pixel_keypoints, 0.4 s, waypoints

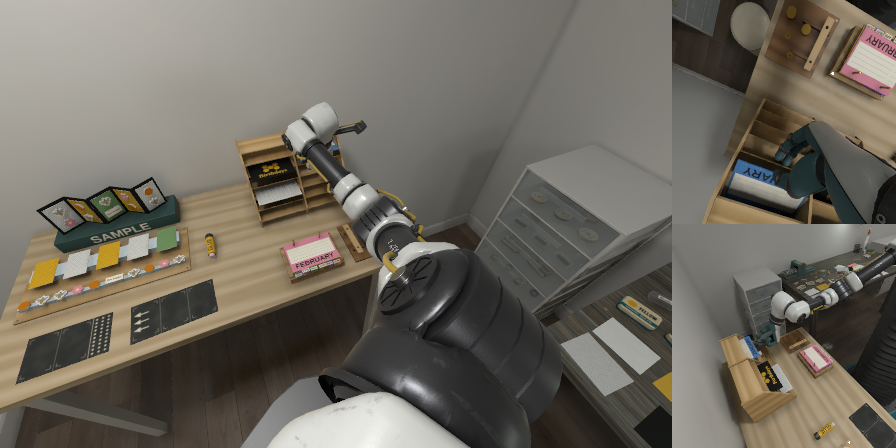R -40 -215 892, -13 -36 93, 6 93 37, 12, tips 14 33 124, 23 60 125, 6 60 126, -10 40 66, -21 39 60. Base. Head -55 48. Camera 710, 0 -67 -74

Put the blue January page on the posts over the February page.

R484396527481380524482401526t500501499i500500500m500500500r500500500l500500500 B500500500
